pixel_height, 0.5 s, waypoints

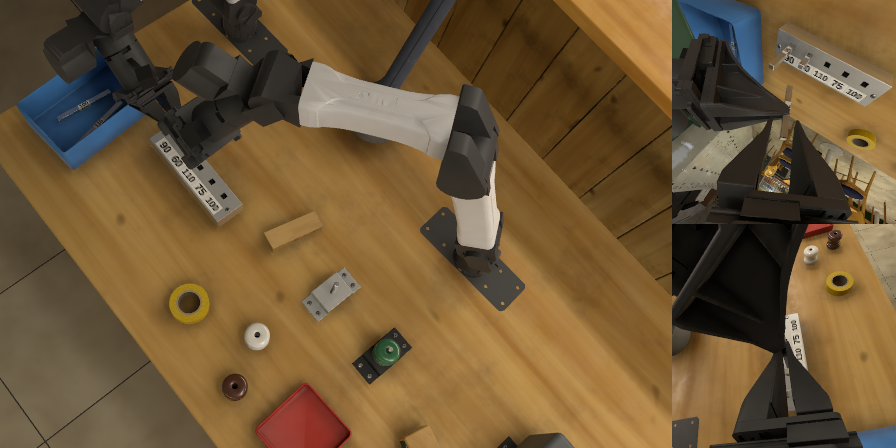R -114 1004 471, 52 63 -58, -75 0 -66, 7. L -97 987 464, -60 80 -5, 60 41 -69, 26. Camera 1150, 11 94 31, 99 -12 0

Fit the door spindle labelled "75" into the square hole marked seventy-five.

R181132146500500500493 L192133163500500500474
